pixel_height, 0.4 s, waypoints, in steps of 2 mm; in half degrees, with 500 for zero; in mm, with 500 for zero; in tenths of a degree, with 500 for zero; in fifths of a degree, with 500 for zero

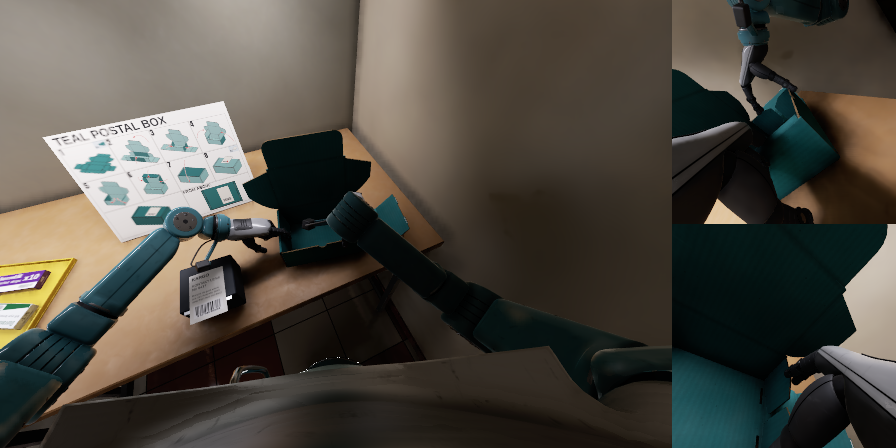R 38 487 361, 2 99 10, 20 -10 97, 96, tips 16 -19 120, 21 106 124, 4 107 125. L -174 541 325, 28 95 12, -89 30 -34, 37, tips 15 -12 125, 16 -90 124, 6 -38 69. Base. Head -6 54. Camera 1416, 0 81 59, 100 0 0

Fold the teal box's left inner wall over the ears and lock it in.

R349221465500500500498t500510503i500500500m500500500 L274249428499504504485t500500500i500538496m500486513
